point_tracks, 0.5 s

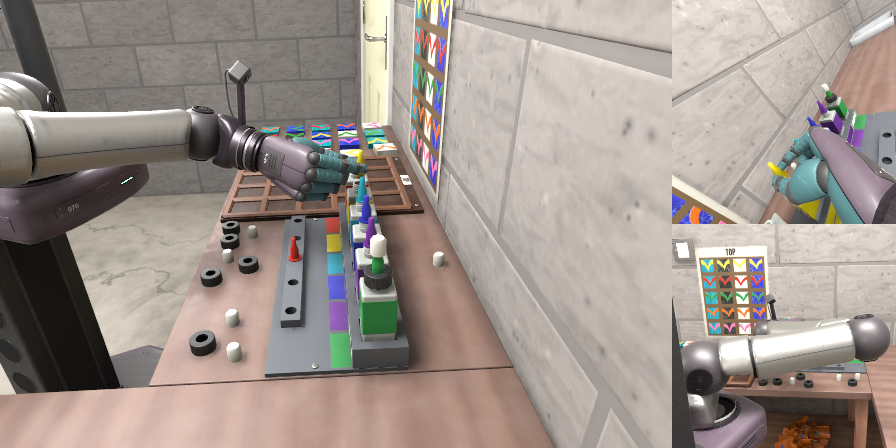R 29 -84 667, 91 7 41, 34 43 -83, 1, tips 15 35 125, 16 58 126, 7 45 65, -10 42 57, -22 42 52. Base. Camera 370, -4 -88 -47
0: (275.2, 154.4, 0.618)
1: (352.0, 162.9, 0.676)
2: (357.4, 167.6, 0.658)
3: (0.015, 0.035, 0.125)
4: (0.016, 0.058, 0.126)
5: (0.007, 0.045, 0.065)
6: (-0.010, 0.042, 0.057)
7: (-0.022, 0.042, 0.052)
base: (0.000, 0.000, 0.000)

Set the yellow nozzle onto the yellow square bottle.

0: (275.4, 166.6, 0.627)
1: (351.2, 174.1, 0.684)
2: (356.4, 179.0, 0.667)
3: (0.016, 0.042, 0.122)
4: (0.017, 0.050, 0.124)
7: (-0.021, 0.041, 0.052)
